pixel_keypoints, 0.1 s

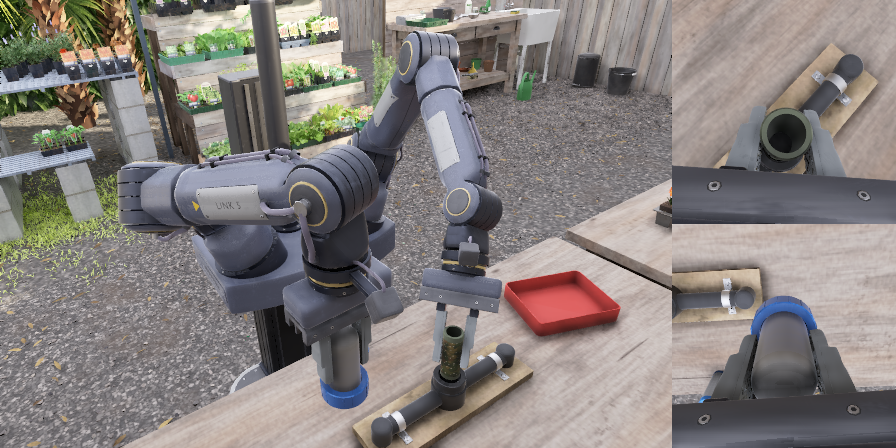R 8 161 536, 5 87 49, -83 31 -46, 40. L 168 193 668, -18 98 -12, -94 -13 32, 28. Base. Camera 622, -5 -87 -49

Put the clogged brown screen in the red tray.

R501578500521689494490715507 L625565494602684490625690498 B500500500
